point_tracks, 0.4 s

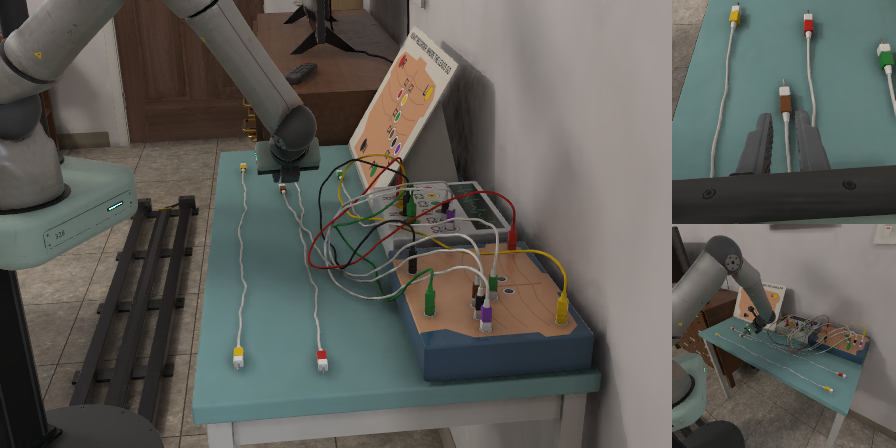R -98 -93 1532, -13 29 95, 98 -10 16, 19. Base. Camera 567, -3 -92 -39
0: (287.5, 150.0, 1.418)
1: (272.9, 174.9, 1.529)
2: (293.3, 173.0, 1.535)
base: (0.000, 0.000, 0.000)

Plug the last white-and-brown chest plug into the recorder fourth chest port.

0: (287.9, 153.6, 1.419)
1: (273.4, 178.0, 1.530)
2: (293.7, 176.2, 1.536)
